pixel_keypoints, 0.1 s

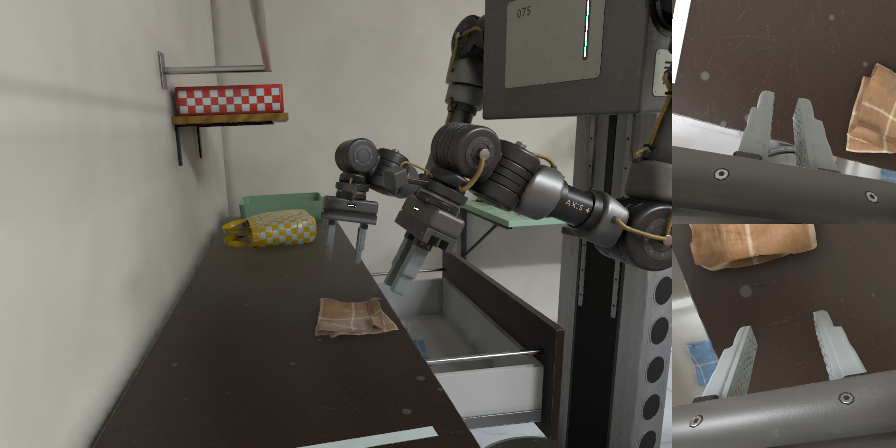R 15 67 982, -13 99 5, -98 -12 -15, 50. L 88 83 676, -43 89 13, -21 -23 95, 18. Base. Camera 1162, -4 -98 -20

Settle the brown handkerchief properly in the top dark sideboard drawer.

R520467479531556480497552480 L598473500 B500500500
